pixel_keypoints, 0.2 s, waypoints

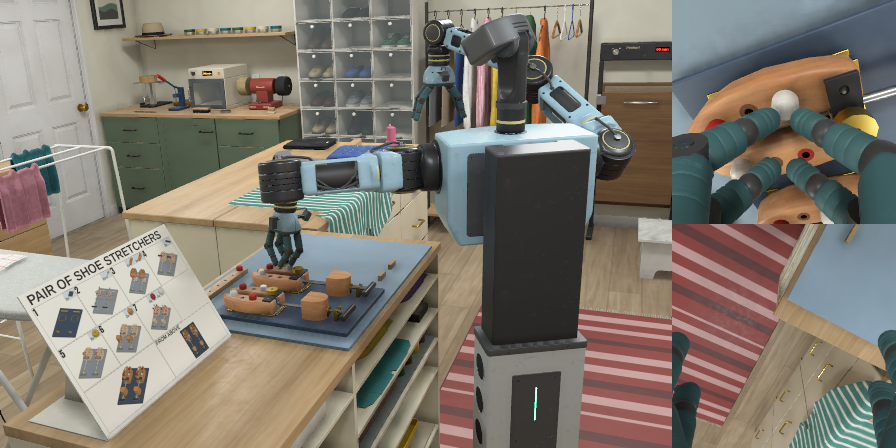R 287 -309 1901, 4 95 32, -100 7 -7, 112, tips 19 -66 131, 19 66 131, -19 66 131, -19 -66 131. L -138 97 1782, -5 98 21, 73 18 -66, 5, tips 18 11 131, 19 -10 130, -19 -9 130, -19 9 130. Base. Camera 1605, -5 -95 -31

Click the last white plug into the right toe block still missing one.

R601269500i500500500m500500500r500500500 L448487500449555502445553499t500500501i500499501m500499501r500502501 B500500500
